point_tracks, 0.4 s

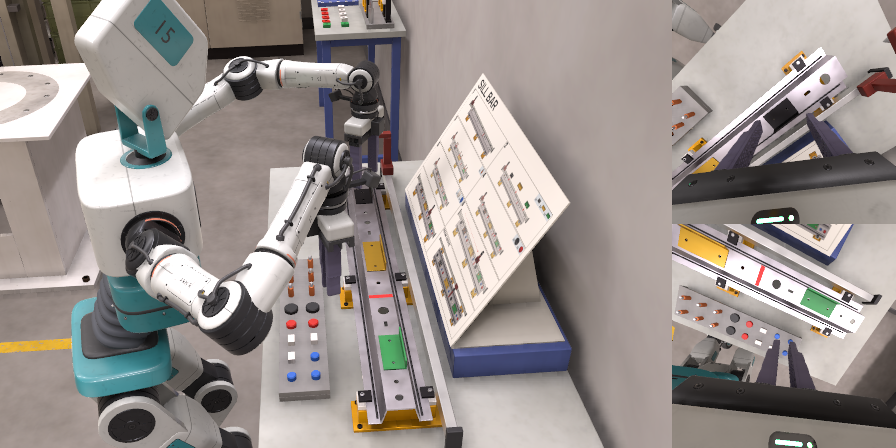R -9 109 1237, 3 84 54, 33 51 -80, 16. L 73 -123 1712, 3 84 55, 45 -50 74, 82. Base. Camera 982, -3 -84 -55
0: (328.0, 227.8, 1.172)
1: (326.9, 277.3, 1.252)
2: (333.5, 288.9, 1.222)
10: (363.7, 130.4, 1.646)
11: (372.5, 165.1, 1.749)
12: (355.2, 183.3, 1.674)
base: (0.000, 0.000, 0.000)

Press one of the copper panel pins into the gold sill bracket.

0: (328.0, 227.9, 1.172)
1: (326.9, 277.4, 1.252)
2: (333.4, 289.0, 1.223)
10: (357.5, 121.6, 1.642)
11: (374.7, 159.9, 1.730)
12: (340.7, 171.2, 1.686)
